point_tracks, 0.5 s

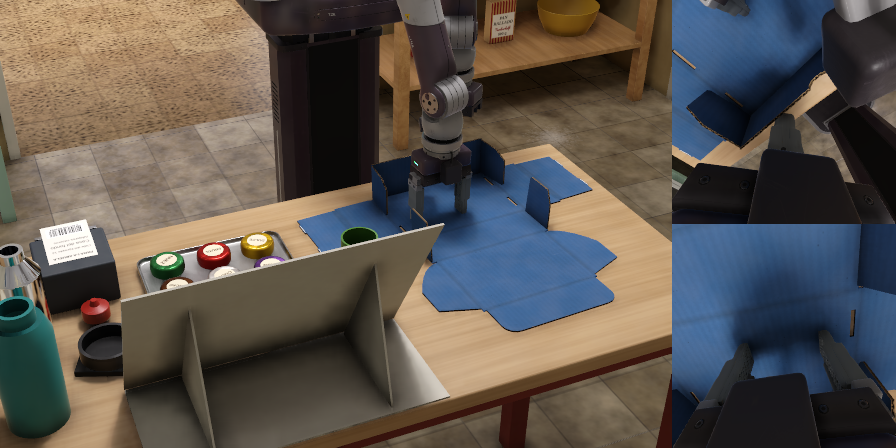R 184 -25 1793, 2 84 54, -91 24 -34, 80. L 218 -154 1890, 2 84 53, -86 -26 44, 0. Base. Camera 963, -2 -84 -54
0: (440.4, 150.2, 1.728)
1: (461.9, 202.8, 1.810)
2: (413.1, 215.7, 1.776)
10: (453.3, 83.0, 1.826)
11: (445.7, 140.3, 1.895)
12: (455.4, 142.6, 1.886)
base: (0.000, 0.000, 0.000)

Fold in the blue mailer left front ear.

0: (440.3, 154.2, 1.733)
1: (461.4, 206.5, 1.815)
2: (412.6, 219.3, 1.780)
10: (461.9, 68.9, 1.800)
11: (449.3, 127.3, 1.870)
12: (468.3, 130.9, 1.855)
